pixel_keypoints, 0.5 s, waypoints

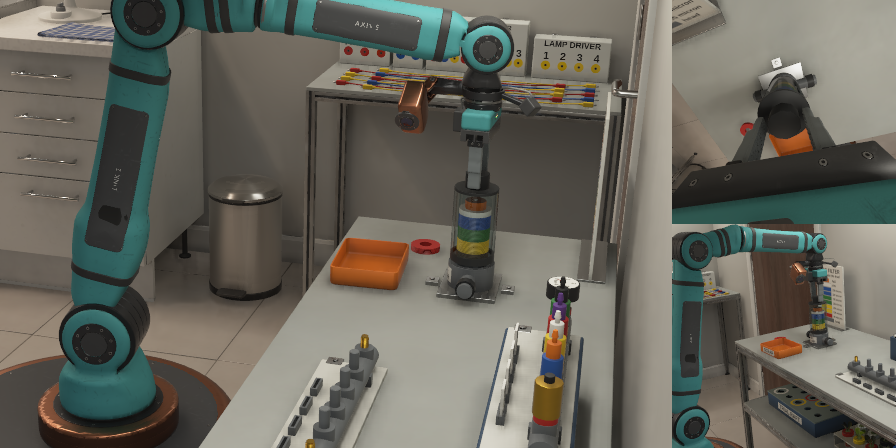R 239 -80 1889, -2 94 34, -31 32 -90, 51. Camera 767, 2 -94 -34

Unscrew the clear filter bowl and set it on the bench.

R644323499647418499630434500
